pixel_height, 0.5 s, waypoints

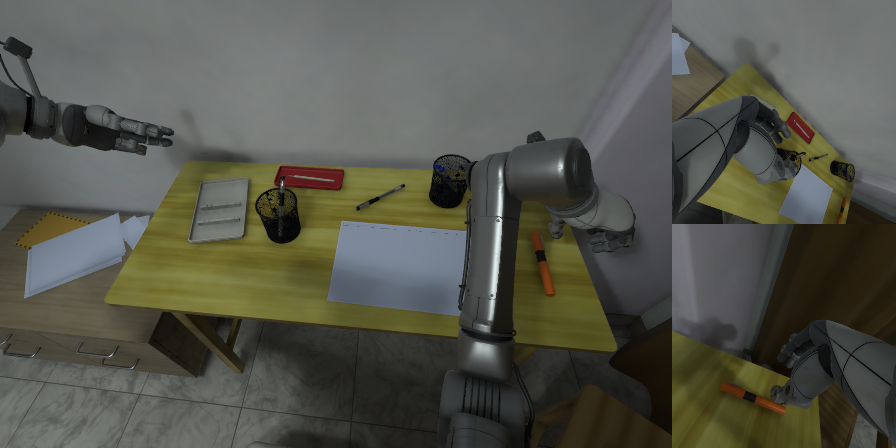R 394 492 356, 14 97 19, 97 -11 -20, 39, tips 14 23 134, 25 79 135, 6 78 135, -11 80 131. L -337 353 504, 95 31 1, 23 -69 -68, 40, tips 14 -22 134, 26 -78 135, 6 -79 135, -11 -43 71. Base. Camera 627, -4 78 62, 100 6 0

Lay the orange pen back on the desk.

done
